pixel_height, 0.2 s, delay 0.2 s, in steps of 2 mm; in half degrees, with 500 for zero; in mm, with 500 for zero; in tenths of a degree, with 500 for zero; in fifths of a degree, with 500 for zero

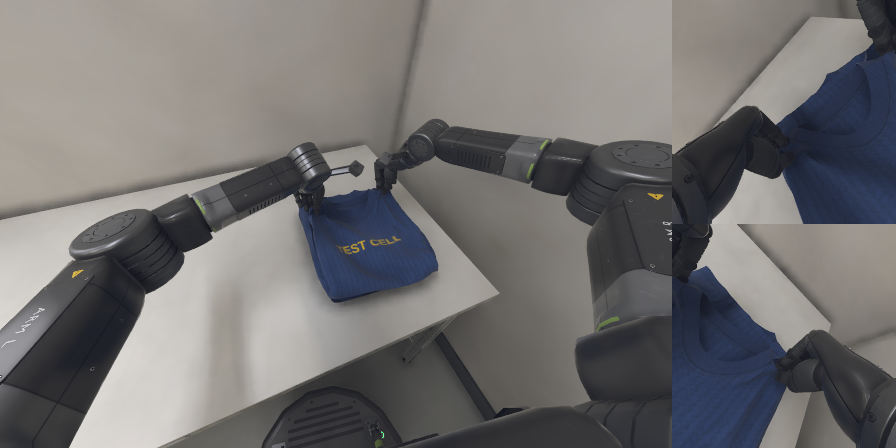R 146 469 559, 3 100 -5, -49 6 87, 0, tips 14 41 125, 22 52 126, 3 49 126, -12 47 121, -28 49 109. L -51 476 488, 1 100 -6, 17 -6 -98, 0, tips 15 -33 123, 21 -45 124, 3 -46 124, -12 -47 122, -28 -49 109. Base. Head -12 45. Camera 1364, 1 75 67, 100 -1 0

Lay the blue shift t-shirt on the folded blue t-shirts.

R379186446494500496500t505538479i496477489m502489493r500500500l500501500 L313204443493500499500t505467485i497517491m502508495r500499500l500500500 B500500500
